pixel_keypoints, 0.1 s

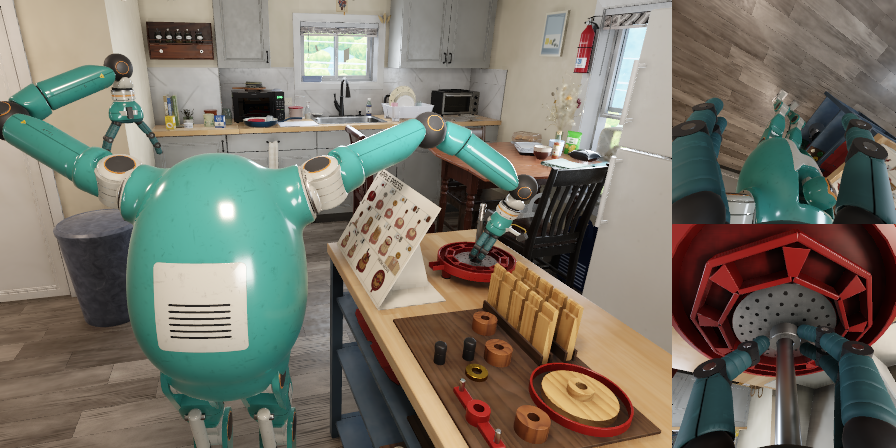R 419 88 1275, -33 79 52, -54 29 -79, 33, tips 0 -25 146, 12 24 147, -12 25 147. L -593 -208 1266, 0 93 36, 76 -23 61, 126, tips 0 75 145, 12 -74 147, -12 -74 147. Base. Camera 605, 1 -93 -36

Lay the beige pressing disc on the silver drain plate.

R662494499643536502638548497t500496500i500504500m500503500
